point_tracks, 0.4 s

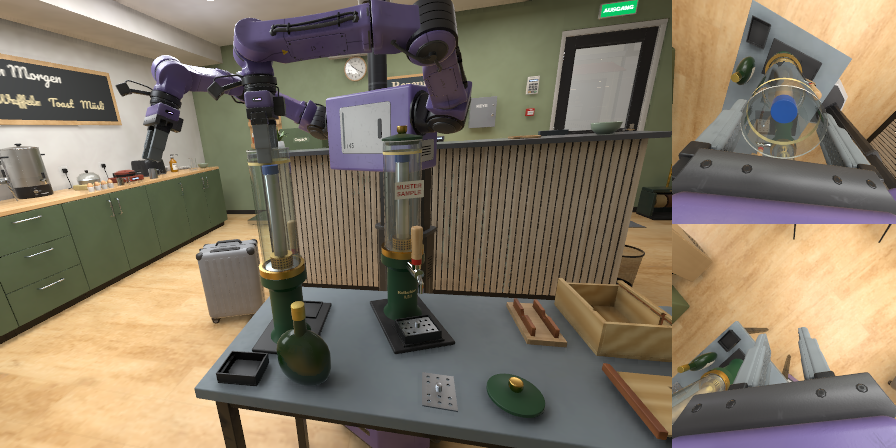R -460 -171 758, -22 97 -3, -73 -14 67, 36. L -145 -148 653, 7 95 29, -4 -29 96, 89. Base. Camera 498, -7 -95 -29
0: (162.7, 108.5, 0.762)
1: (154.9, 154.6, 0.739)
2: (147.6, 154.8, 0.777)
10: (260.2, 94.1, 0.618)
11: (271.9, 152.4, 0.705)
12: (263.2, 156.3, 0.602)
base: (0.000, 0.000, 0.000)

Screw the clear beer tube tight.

0: (163.0, 108.4, 0.763)
1: (155.1, 154.4, 0.740)
2: (147.8, 154.7, 0.777)
10: (260.9, 94.2, 0.620)
11: (290.1, 152.1, 0.680)
12: (244.6, 156.5, 0.629)
